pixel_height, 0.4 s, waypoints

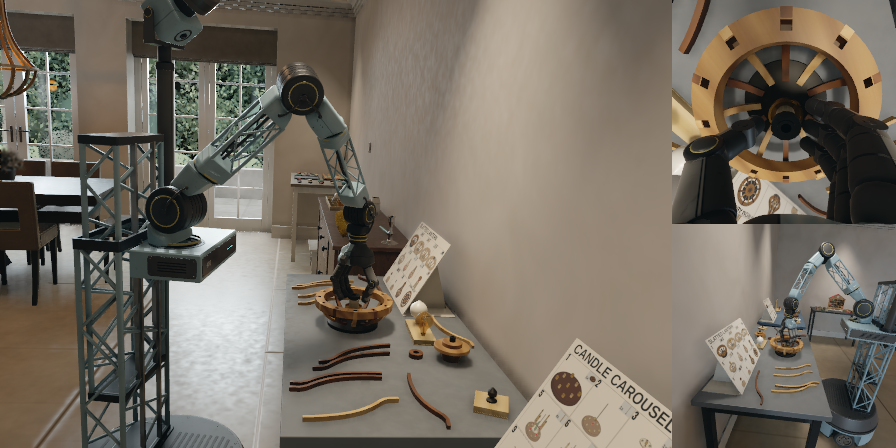R 94 568 1676, 1 100 0, -84 1 55, 51, tips 0 -39 176, 30 36 178, 0 36 178, -30 35 177. Base. Camera 674, 1 20 98, 100 -5 0

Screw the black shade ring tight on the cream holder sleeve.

R354293105500420500499t500500500i500500500m500500500r500500500 B500500500
